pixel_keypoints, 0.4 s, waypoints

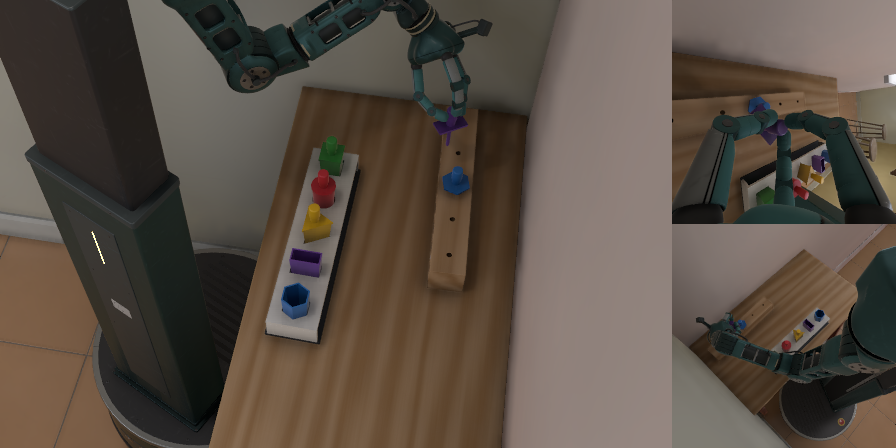R 205 -198 1652, 30 94 15, -66 32 -68, 14, tips 0 -18 152, 9 5 148, -16 9 152. Base. Camera 2247, 0 -56 -83

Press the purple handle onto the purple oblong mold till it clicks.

R562268475577372470569375476t500509496i497497497m511492494 B500500500
